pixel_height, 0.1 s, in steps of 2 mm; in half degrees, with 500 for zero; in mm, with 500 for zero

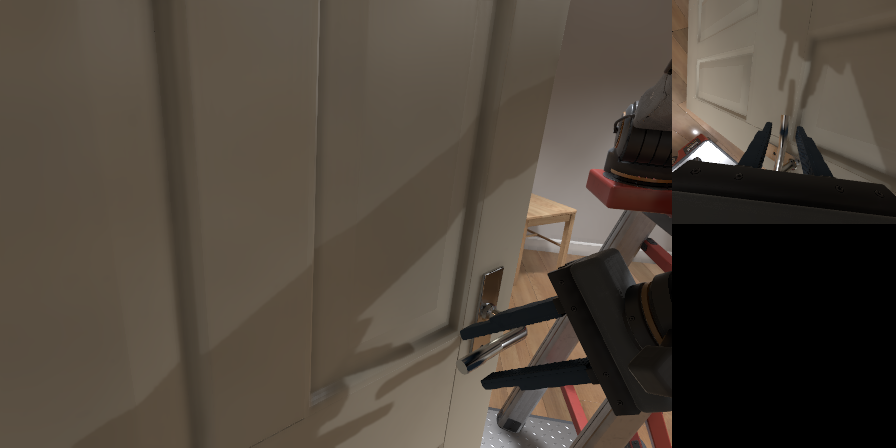R 176 307 417, -53 64 56, -40 -77 50, 44. Camera 1332, 1 36 93, 100 -4 0

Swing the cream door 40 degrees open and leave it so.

R521347528500485500540
